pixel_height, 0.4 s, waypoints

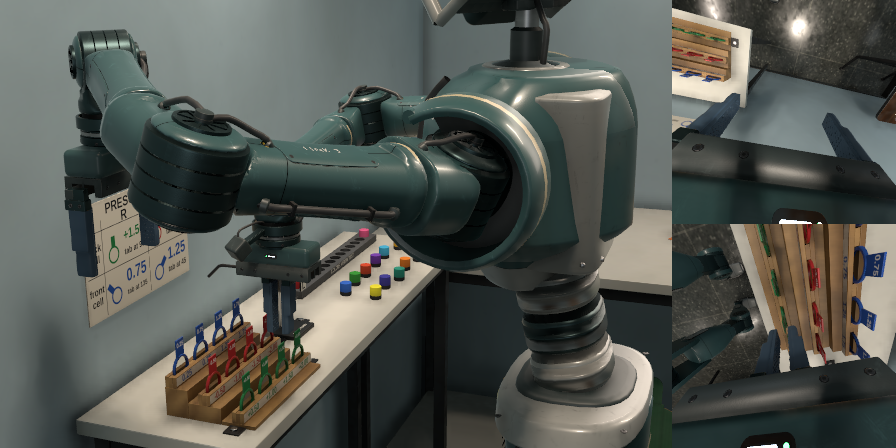R -88 516 1331, 0 100 -1, -93 0 38, 12. L -245 320 1059, 0 100 0, -38 0 -92, 110. Base. Camera 614, 0 27 96, 100 2 0

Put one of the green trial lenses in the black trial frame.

R280338074
